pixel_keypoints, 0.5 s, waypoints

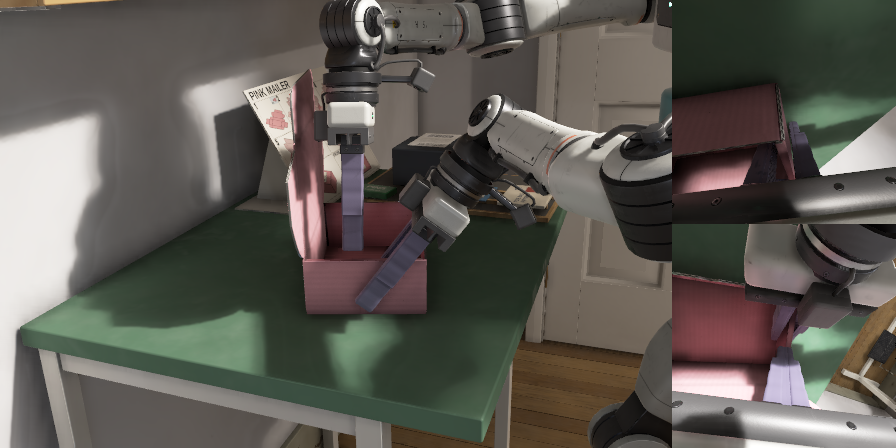R 21 20 859, 1 99 14, -10 14 -99, 0. L 41 88 871, -57 76 32, -10 33 -94, 18. Camera 1200, -5 -94 -33

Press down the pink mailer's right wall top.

R524325606524456604523459606 L590492501531615492533588509
